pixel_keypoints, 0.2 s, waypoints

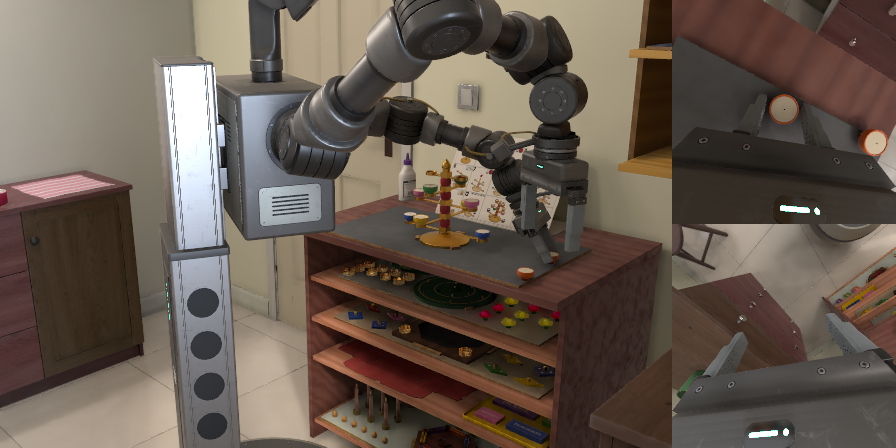R 334 12 1144, 2 96 29, -30 -27 91, 110. L 518 74 1764, 45 89 1, -50 26 -82, 48. Base. Camera 619, -2 -96 -29

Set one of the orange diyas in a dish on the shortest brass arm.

R716398500 L690478501709549504714539497 B500500500
